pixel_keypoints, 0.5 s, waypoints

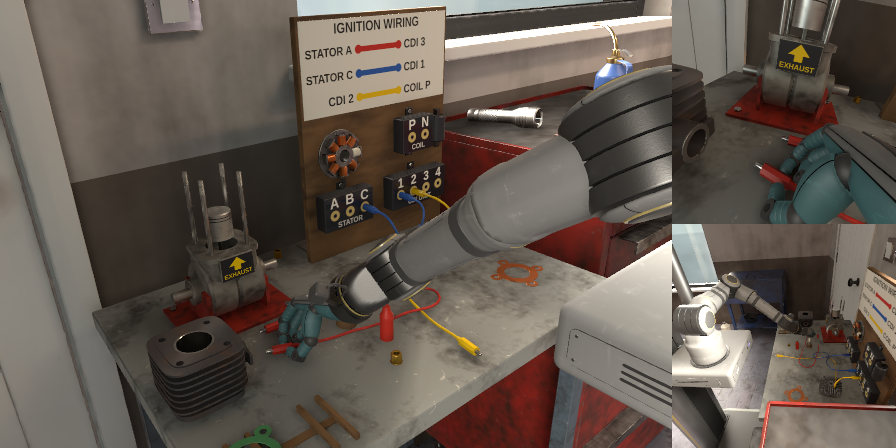R -68 175 727, -46 88 12, -42 -34 84, 4, tips 15 27 91, 15 51 92, 5 37 63. Base. Camera 440, -5 -92 -39

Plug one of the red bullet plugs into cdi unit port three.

R490576502451696503446684498t501512493i502487492m501500497 B500500500
